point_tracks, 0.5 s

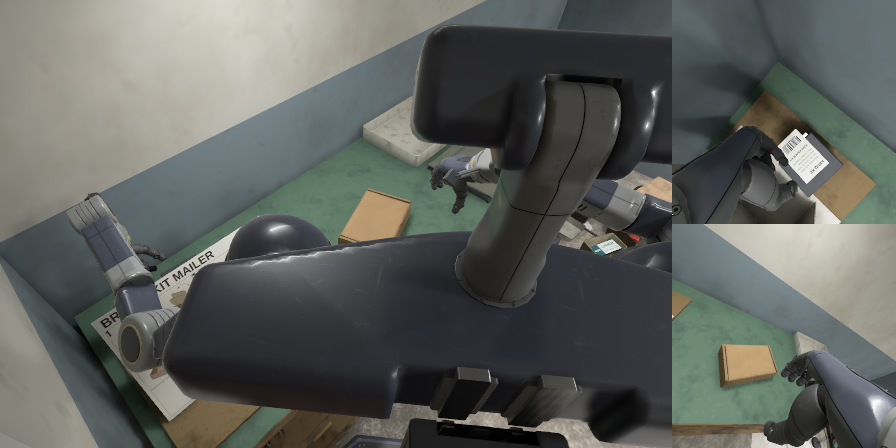R 253 -64 937, -1 63 78, -37 -73 58, 66, tips 15 7 124, 21 87 126, 4 88 125, -12 88 121, -28 89 109. L -446 96 1007, 55 18 82, 64 -72 -27, 12, tips 15 -28 125, 15 -66 126, 6 -43 74, -10 -40 66, -21 -39 59. Base. Camera 1840, -1 -67 -74
0: (458.1, 155.7, 0.844)
1: (455.4, 208.3, 0.912)
2: (435.5, 182.6, 0.962)
3: (0.015, 0.007, 0.124)
4: (0.021, 0.087, 0.126)
5: (0.004, 0.088, 0.125)
6: (-0.012, 0.088, 0.121)
7: (-0.028, 0.089, 0.109)
10: (105.7, 256.3, 0.910)
11: (158.0, 257.4, 1.003)
12: (151.3, 266.4, 1.012)
13: (0.015, -0.028, 0.125)
14: (0.015, -0.066, 0.126)
15: (0.006, -0.043, 0.074)
16: (-0.010, -0.040, 0.066)
17: (-0.021, -0.039, 0.059)
base: (0.000, 0.000, 0.000)

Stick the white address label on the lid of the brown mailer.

0: (458.2, 155.7, 0.844)
1: (455.4, 208.2, 0.913)
2: (435.6, 182.7, 0.962)
10: (93.0, 276.7, 0.922)
11: (144.7, 274.6, 1.020)
12: (138.5, 284.8, 1.026)
13: (0.015, -0.027, 0.125)
14: (0.015, -0.067, 0.126)
15: (0.006, -0.043, 0.073)
